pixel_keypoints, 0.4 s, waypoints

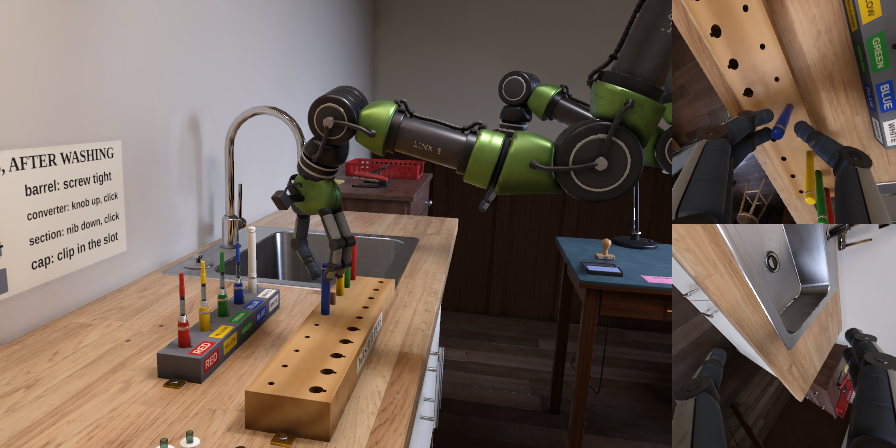R 300 -101 1349, -58 58 57, -53 -80 28, 126, tips 0 -75 146, 12 74 147, -12 74 147. L -19 69 893, 12 99 6, -71 4 70, 22, tips 0 20 145, 12 -20 147, -12 -19 146. Base. Camera 365, 2 -98 -20

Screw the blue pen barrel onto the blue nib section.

R666383500646471500609398500i500500500m500500500 L477449501480565496494564505t500494500i500507500m500507500 B500500500
